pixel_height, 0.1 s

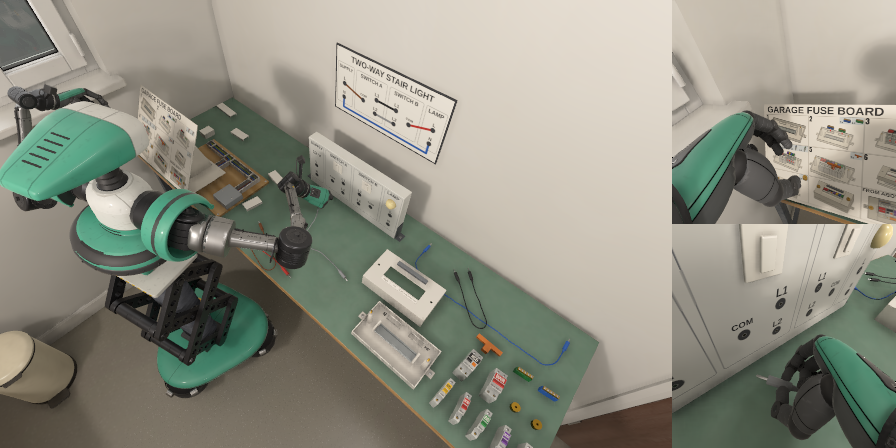R -36 1099 940, 4 90 44, 98 6 -21, 1, tips 18 34 106, 19 56 108, 6 45 63, -10 43 56, -22 42 51. L -824 802 1077, 51 86 11, -12 20 -97, 35, tips 15 -21 124, 24 -72 126, 6 -71 126, -10 -40 66, -21 -39 59. Base. Camera 1146, 2 80 59, 100 -2 0

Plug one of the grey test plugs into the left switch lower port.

R321199054503518514499t501505498i501496498m500500500r500500500l501499500 L101112344t500500500m500500500r500500500l500500500 B500500500
